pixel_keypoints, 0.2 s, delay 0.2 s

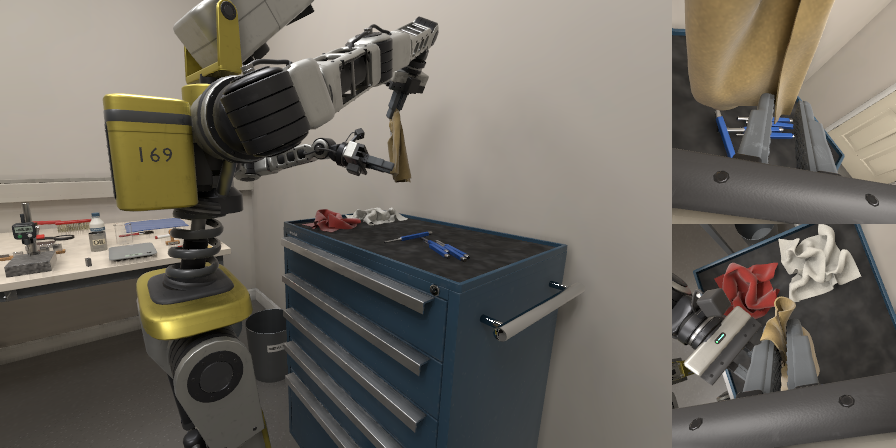R 164 -318 920, -25 73 63, 89 -8 45, 7. L 148 -154 875, 88 34 -35, -28 -23 -93, 19. Base. Camera 614, 0 -98 -20

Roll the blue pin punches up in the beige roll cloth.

R571270500552334502558335498 L514398500552413510552417490 B500500500
